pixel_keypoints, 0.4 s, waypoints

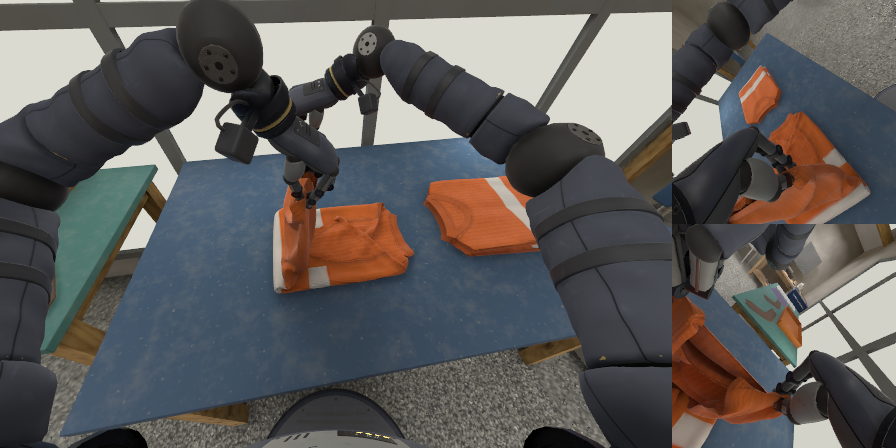R -84 -186 528, -26 46 85, -96 -3 -28, 0, tips 13 38 125, 23 47 125, 6 50 125, -10 43 56, -22 41 51. L -51 -45 401, -24 54 81, -96 -3 -27, 0, tips 15 -39 124, 25 -52 126, 7 -54 126, -10 -43 56, -22 -42 51. Base. Head 0 48. Camera 1326, 0 -67 -74

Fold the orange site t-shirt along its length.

R506321569492389552484386550t507537482i495484492m498484490r500500500l501499501 L531396597497470566508472568t505467483i493518492m498518489r500500500l500500500 B500500500
